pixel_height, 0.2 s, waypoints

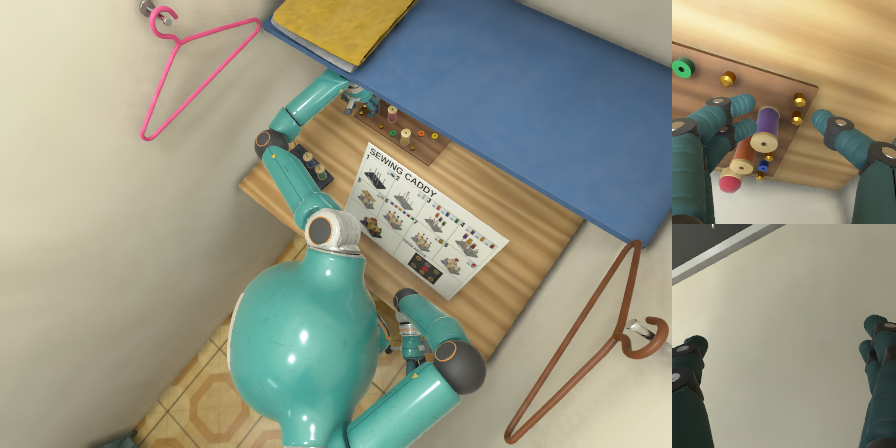R 84 964 -161, 6 1 -100, 36 93 4, 126, tips 0 -75 146, 12 74 147, -12 74 147. L -39 985 708, 9 98 15, -90 1 44, 47, tips 0 32 145, 12 -32 146, -12 -31 146. Base. Camera 1073, -12 95 29, 99 13 0

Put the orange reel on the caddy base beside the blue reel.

L372098089504512498501t500499500i500499500m500499500 B500500500
